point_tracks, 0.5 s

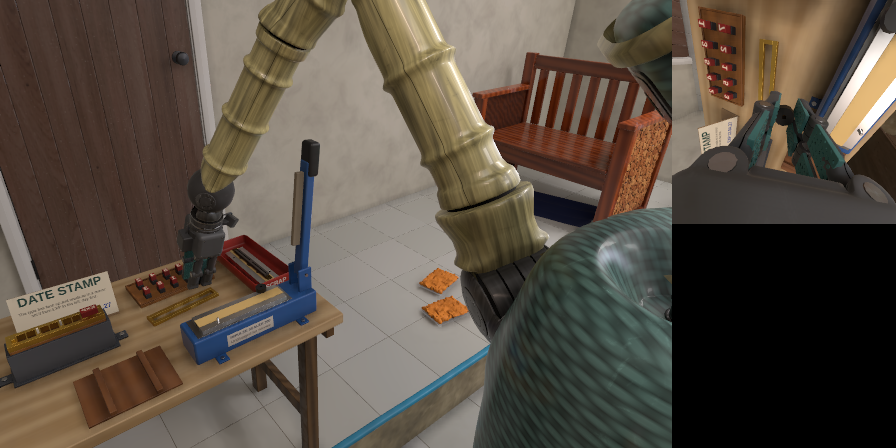R -302 111 1009, -29 76 58, 55 63 -55, 20. Base. Camera 695, 0 -89 -46
0: (203.0, 232.7, 0.940)
1: (192.7, 267.8, 1.020)
2: (199.8, 280.4, 0.998)
base: (0.000, 0.000, 0.000)

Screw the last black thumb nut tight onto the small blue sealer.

0: (205.9, 236.0, 0.903)
1: (196.5, 282.6, 0.964)
2: (212.5, 283.9, 0.968)
